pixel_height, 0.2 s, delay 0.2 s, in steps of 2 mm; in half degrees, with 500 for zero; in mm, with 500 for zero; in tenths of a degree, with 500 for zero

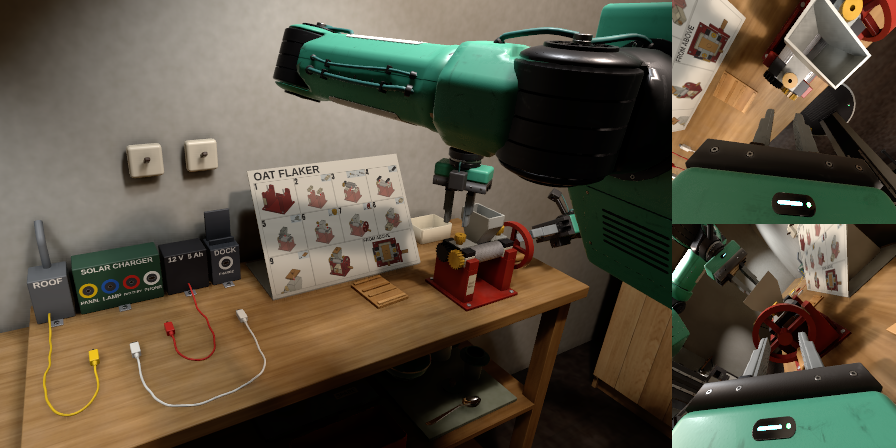R 489 476 1060, -91 4 -40, -31 58 75, 42. L 273 386 937, 0 100 1, 85 0 -52, 29. Base. Camera 1447, 1 40 92, 100 -3 0

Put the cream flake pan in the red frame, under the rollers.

R527223494505560461496 L456217531500500500500 B500500500
